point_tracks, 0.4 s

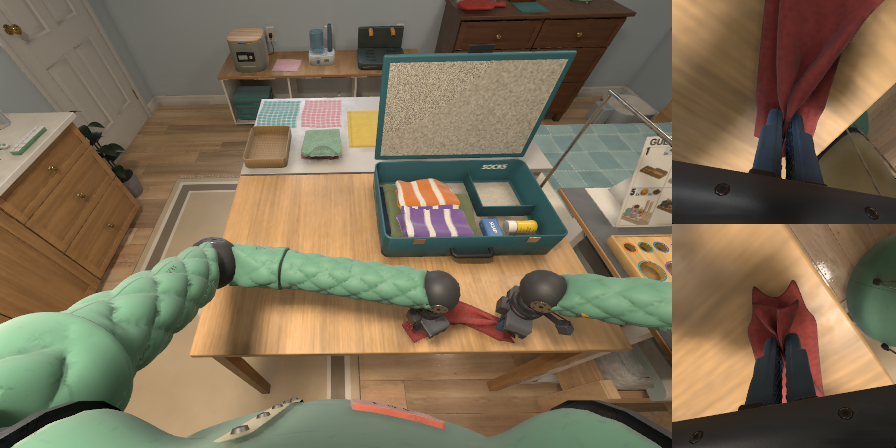R 443 270 780, 2 62 79, -43 72 -55, 6. L 220 271 786, 1 61 79, 41 72 -56, 6. Base. Head 0 52. Camera 1621, -2 -62 -79
0: (522.3, 306.3, 0.685)
1: (501.1, 319.6, 0.787)
2: (500.0, 328.2, 0.773)
10: (427.2, 306.2, 0.691)
11: (419.2, 327.8, 0.779)
12: (413.8, 319.2, 0.793)
base: (0.000, 0.000, 0.000)
head: (-0.001, 0.908)

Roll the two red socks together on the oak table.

0: (521.0, 309.6, 0.691)
1: (500.2, 322.5, 0.792)
2: (499.0, 331.0, 0.778)
10: (426.6, 309.7, 0.696)
11: (418.7, 330.7, 0.784)
12: (413.5, 322.2, 0.798)
